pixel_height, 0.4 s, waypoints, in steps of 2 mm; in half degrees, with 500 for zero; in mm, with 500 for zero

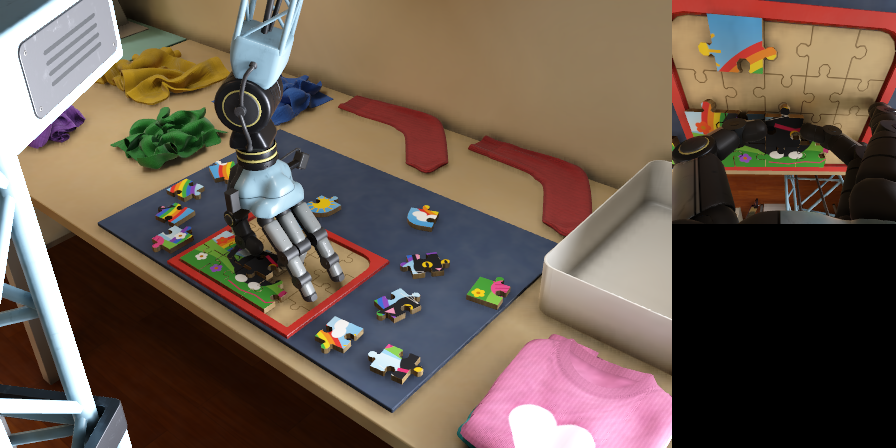R -135 734 982, 2 100 -3, 74 -3 -67, 41, tips 0 -33 158, 30 113 166, 0 31 160, -30 113 166. Camera 1520, -2 56 83, 100 4 0

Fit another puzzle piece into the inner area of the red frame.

R270259392500500500506t500497500i500505497m500503500r500505497
